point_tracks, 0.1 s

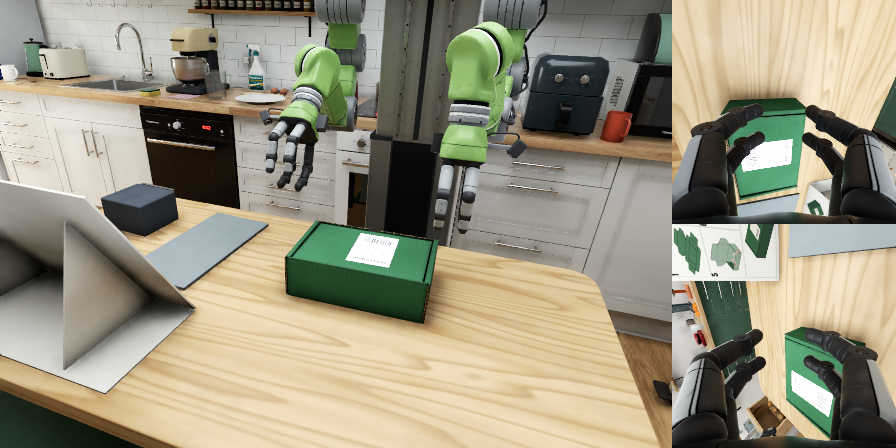R -95 -92 781, -23 93 -30, 19 35 92, 46, tips 19 -31 147, 18 31 146, -18 32 147, -18 -31 147. L 188 -8 677, -10 97 22, -28 19 -94, 46, tips 19 31 146, 18 -31 146, -18 -31 146, -18 31 147. Base. Camera 1309, 3 -90 -44
0: (300.4, 120.1, 0.817)
1: (278.8, 166.0, 0.751)
2: (289.5, 182.0, 0.811)
3: (0.019, -0.031, 0.147)
4: (0.018, 0.031, 0.146)
5: (-0.018, 0.032, 0.147)
6: (-0.018, -0.031, 0.147)
10: (463.2, 143.5, 0.650)
11: (450.2, 221.8, 0.646)
12: (450.8, 214.6, 0.708)
13: (0.019, 0.031, 0.146)
14: (0.018, -0.031, 0.146)
15: (-0.018, -0.031, 0.146)
16: (-0.018, 0.031, 0.147)
base: (0.000, 0.000, 0.000)

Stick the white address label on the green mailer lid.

0: (298.5, 118.6, 0.818)
1: (276.4, 164.4, 0.752)
2: (287.2, 180.4, 0.812)
5: (-0.018, 0.031, 0.147)
10: (468.9, 142.3, 0.649)
11: (456.4, 220.7, 0.644)
12: (456.5, 213.7, 0.707)
14: (0.018, -0.031, 0.147)
16: (-0.018, 0.031, 0.146)
